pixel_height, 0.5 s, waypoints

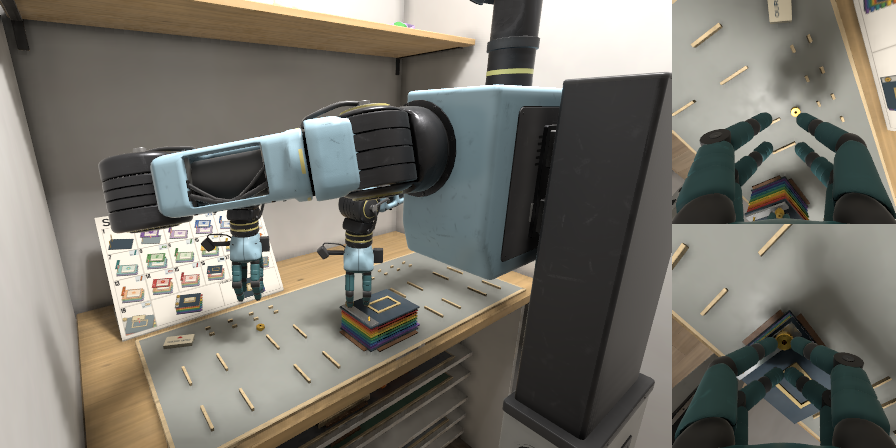R 46 406 749, -1 100 0, 6 0 100, 13, tips 18 -14 131, 19 15 130, -19 8 129, -19 -8 128. L -195 374 735, 0 100 0, -10 0 99, 24, tips 18 20 131, 19 -20 131, -19 -20 131, -19 20 131. Base. Camera 501, 0 29 96, 100 1 0

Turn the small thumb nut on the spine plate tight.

R351303092500651500487t500504499i500494498m500500500r500501500 L249289127500500500501t500500500i500500500m500500500r500500501 B500500500
